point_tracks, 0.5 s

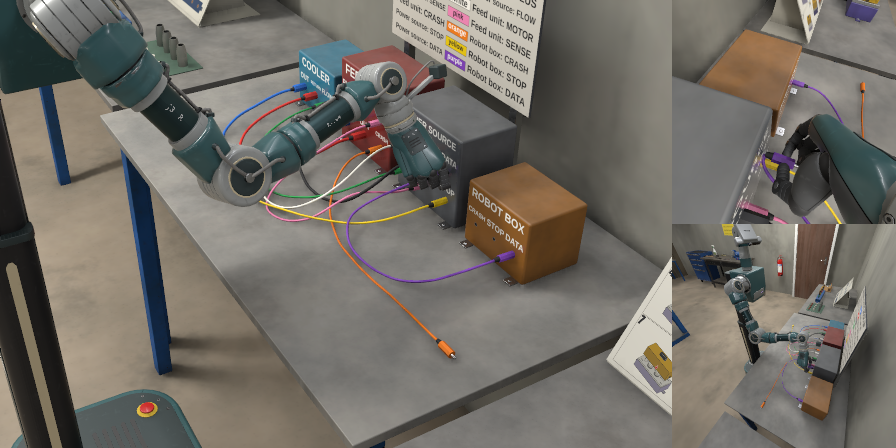R 185 -81 1683, 25 51 82, 43 71 -56, 1, tips 17 35 105, 19 57 107, 7 45 62, -10 43 56, -22 42 51. Base. Camera 989, 0 -82 -57
0: (423.5, 141.9, 1.584)
1: (431.8, 175.7, 1.689)
2: (437.3, 183.4, 1.677)
3: (0.017, 0.035, 0.105)
4: (0.019, 0.057, 0.107)
5: (0.007, 0.045, 0.062)
6: (-0.010, 0.043, 0.056)
7: (-0.022, 0.042, 0.051)
base: (0.000, 0.000, 0.000)

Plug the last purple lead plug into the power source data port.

0: (427.1, 137.4, 1.590)
1: (436.6, 171.5, 1.694)
2: (441.5, 178.8, 1.683)
3: (0.020, 0.057, 0.091)
4: (0.023, 0.037, 0.093)
6: (-0.010, 0.044, 0.055)
base: (0.000, 0.000, -0.001)
